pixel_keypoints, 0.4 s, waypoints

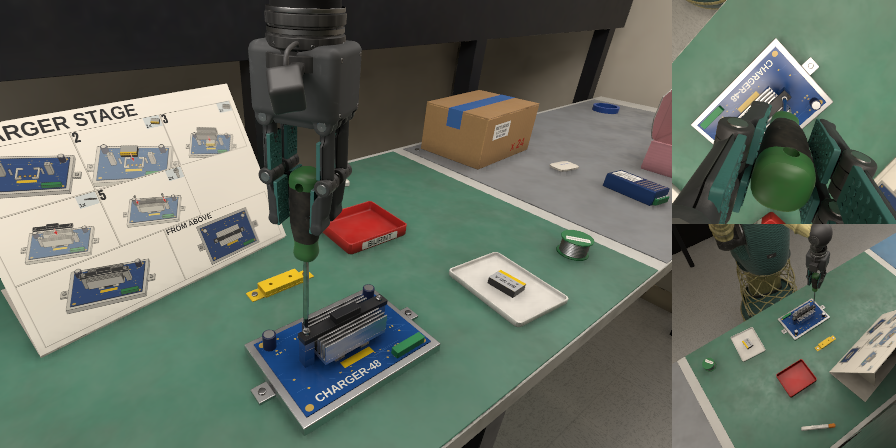R -29 -21 415, -3 86 51, -91 -24 34, 31. Base. Camera 440, 3 -86 -51

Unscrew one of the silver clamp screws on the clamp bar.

R469277501478470511462461492 B500500500
